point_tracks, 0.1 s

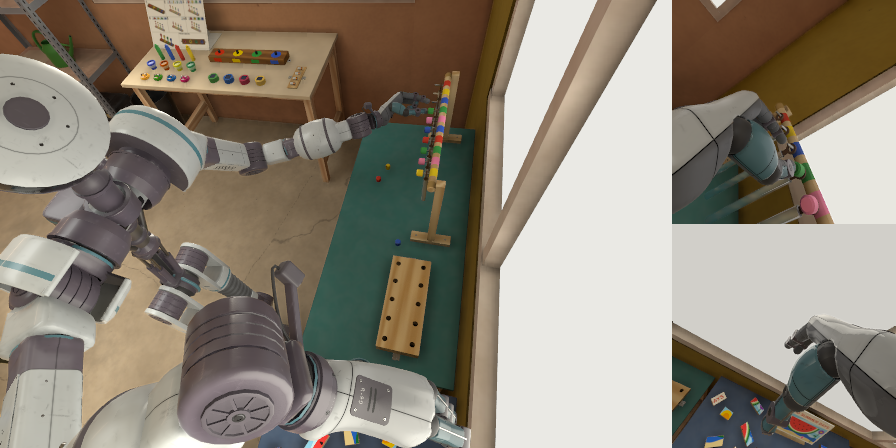R 67 230 449, 13 54 83, 96 15 -25, 119, tips 21 -14 152, 30 130 154, 6 130 155. L 328 -443 1344, 95 17 -25, -27 83 -49, 17, tips 21 -32 153, 23 -84 154, 8 -54 92. Base. Camera 1253, -13 -54 -83
0: (387.8, 392.9, 0.349)
1: (335.5, 392.0, 0.466)
2: (446.1, 422.3, 0.432)
3: (0.021, -0.014, 0.152)
4: (0.030, 0.130, 0.154)
5: (0.006, 0.130, 0.155)
10: (390.8, 102.3, 1.375)
11: (421.8, 108.2, 1.335)
12: (423.4, 101.6, 1.354)
13: (0.021, -0.032, 0.153)
14: (0.023, -0.084, 0.154)
15: (0.008, -0.054, 0.092)
base: (0.000, 0.000, 0.000)

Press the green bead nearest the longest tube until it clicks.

0: (390.6, 394.0, 0.350)
1: (337.5, 392.7, 0.467)
2: (448.0, 423.0, 0.433)
10: (390.1, 102.6, 1.374)
11: (421.4, 108.1, 1.337)
12: (422.6, 101.6, 1.355)
13: (0.022, -0.033, 0.153)
14: (0.023, -0.085, 0.154)
base: (0.000, 0.000, -0.001)
